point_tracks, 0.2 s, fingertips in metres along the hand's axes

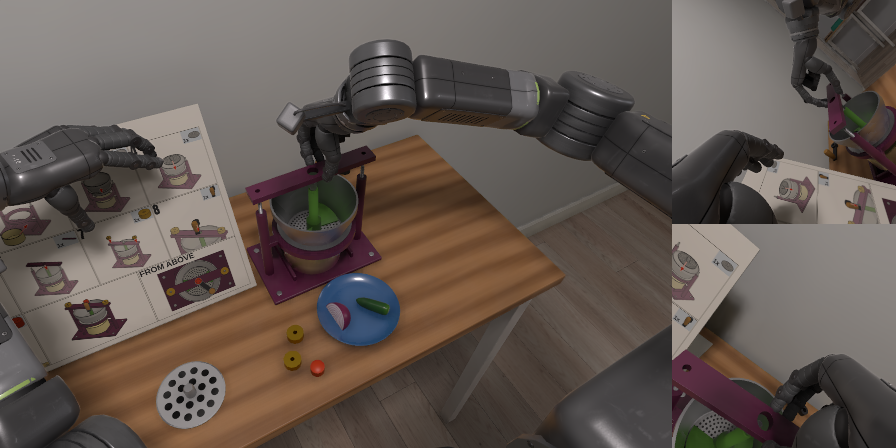R -23 -90 685, -4 65 76, -49 -68 55, 25, tips 16 25 124, 24 64 126, 7 64 125, -10 43 55, -22 42 51. L -276 -41 574, 16 23 96, -69 72 -6, 96, tips 15 12 123, 21 -106 124, 4 -106 125, -13 -107 122, -28 -104 102. Base. Camera 666, 2 -67 -75
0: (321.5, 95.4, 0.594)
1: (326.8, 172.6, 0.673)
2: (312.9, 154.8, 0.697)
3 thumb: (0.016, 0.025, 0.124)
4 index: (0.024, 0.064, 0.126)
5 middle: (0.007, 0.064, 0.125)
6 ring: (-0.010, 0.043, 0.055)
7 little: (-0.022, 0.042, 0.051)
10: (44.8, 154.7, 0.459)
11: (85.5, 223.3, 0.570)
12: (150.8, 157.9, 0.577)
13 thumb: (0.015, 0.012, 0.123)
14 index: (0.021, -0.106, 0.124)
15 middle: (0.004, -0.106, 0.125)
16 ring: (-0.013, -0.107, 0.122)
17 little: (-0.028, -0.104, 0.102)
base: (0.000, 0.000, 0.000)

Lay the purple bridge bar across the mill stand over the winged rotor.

0: (323.6, 95.5, 0.594)
1: (324.7, 169.8, 0.677)
2: (315.5, 157.8, 0.693)
3 thumb: (0.018, 0.043, 0.119)
4 index: (0.023, 0.055, 0.123)
5 middle: (0.006, 0.057, 0.122)
6 ring: (-0.011, 0.044, 0.055)
7 little: (-0.021, 0.042, 0.051)
10: (45.0, 154.6, 0.458)
11: (85.5, 223.3, 0.570)
12: (151.0, 157.9, 0.577)
